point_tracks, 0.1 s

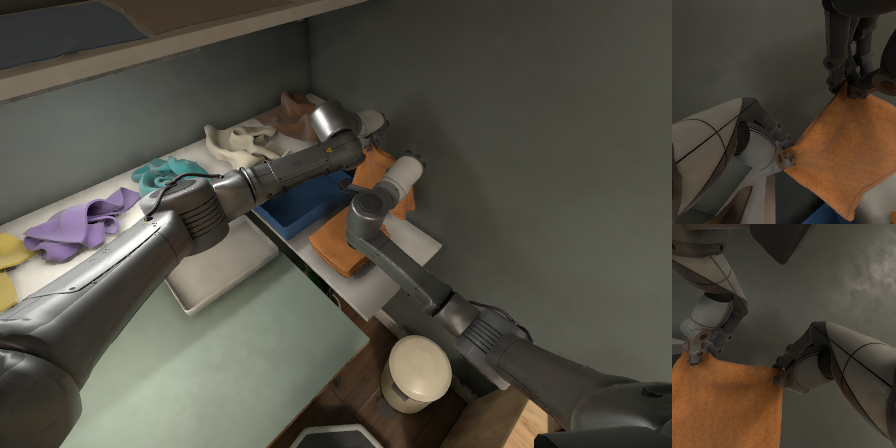R 183 -146 754, 33 -18 93, 60 -72 -35, 0, tips 17 43 135, 27 59 137, 6 51 134, -11 51 131. L 104 -225 818, 10 23 97, -77 64 -7, 3, tips 16 -37 135, 25 -55 136, 7 -57 137, -11 -52 132. Base. Camera 1632, 0 -65 -76
0: (399.8, 166.8, 0.642)
1: (402.7, 169.8, 0.757)
2: (408.0, 163.7, 0.750)
3: (0.017, 0.043, 0.135)
4: (0.027, 0.059, 0.137)
5: (0.006, 0.051, 0.134)
6: (-0.011, 0.051, 0.131)
10: (373.0, 118.7, 0.702)
11: (368.7, 145.6, 0.817)
12: (374.8, 140.6, 0.819)
13: (0.016, -0.037, 0.135)
14: (0.025, -0.055, 0.136)
15: (0.007, -0.057, 0.137)
16: (-0.011, -0.052, 0.132)
base: (0.000, 0.000, 0.000)

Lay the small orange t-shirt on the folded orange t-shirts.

0: (399.1, 169.2, 0.648)
1: (402.1, 171.9, 0.763)
2: (407.3, 165.8, 0.756)
3: (0.019, 0.060, 0.128)
4: (0.023, 0.045, 0.132)
5: (0.006, 0.050, 0.133)
10: (372.6, 121.2, 0.708)
11: (368.7, 147.3, 0.824)
12: (374.1, 142.9, 0.825)
13: (0.018, -0.055, 0.129)
14: (0.022, -0.045, 0.132)
15: (0.006, -0.049, 0.133)
16: (-0.011, -0.051, 0.132)
